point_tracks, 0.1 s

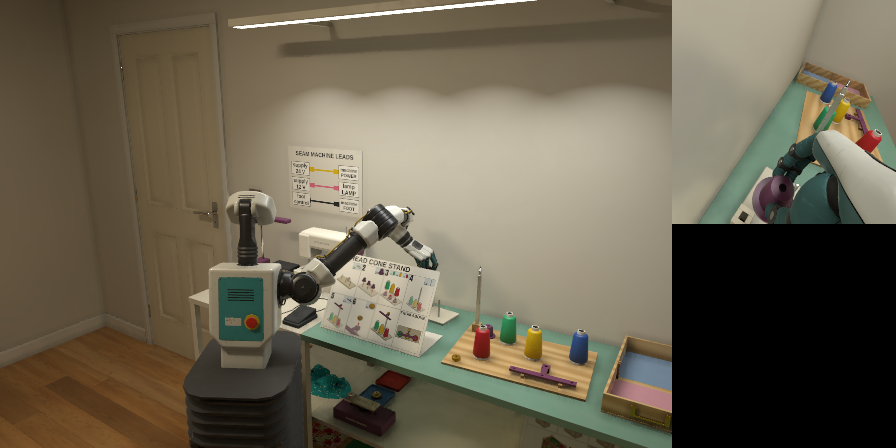R 363 177 2114, 26 83 49, 81 9 -58, 25, tips 15 25 124, 24 64 126, 6 66 125, -10 43 56, -22 42 51. Base. Camera 912, -2 -97 -26
0: (420.9, 242.8, 2.056)
1: (421.1, 266.7, 2.127)
2: (431.5, 268.2, 2.101)
3: (0.015, 0.025, 0.124)
4: (0.024, 0.064, 0.126)
5: (0.006, 0.066, 0.125)
6: (-0.010, 0.043, 0.056)
7: (-0.022, 0.042, 0.051)
base: (0.000, 0.000, 0.000)

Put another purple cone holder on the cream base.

0: (414.6, 253.0, 2.047)
1: (415.9, 277.8, 2.111)
2: (422.4, 279.5, 2.091)
3: (0.017, 0.047, 0.118)
4: (0.021, 0.052, 0.122)
5: (0.006, 0.057, 0.121)
6: (-0.011, 0.043, 0.055)
7: (-0.021, 0.042, 0.051)
